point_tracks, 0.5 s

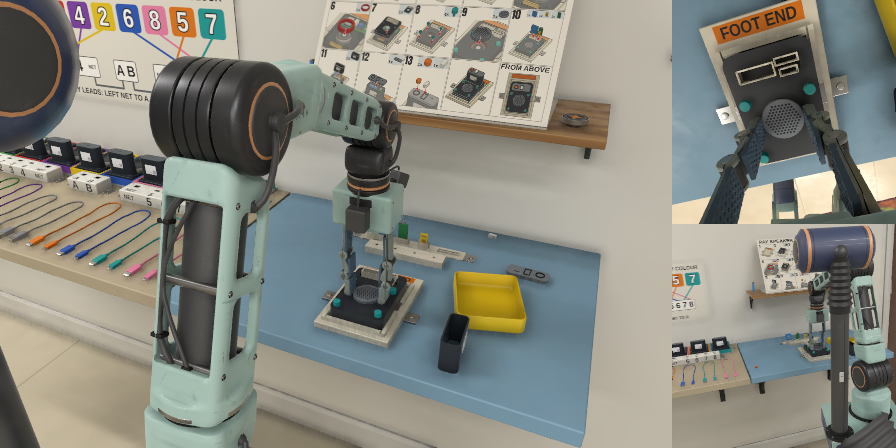R 51 102 904, 1 87 49, 90 20 -38, 46. Base. Camera 578, -1 -88 -48
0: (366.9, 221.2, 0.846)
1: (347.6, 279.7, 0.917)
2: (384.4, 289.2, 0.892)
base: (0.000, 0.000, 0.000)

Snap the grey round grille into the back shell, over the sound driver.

0: (366.7, 221.8, 0.846)
1: (343.5, 279.1, 0.920)
2: (388.8, 290.8, 0.889)
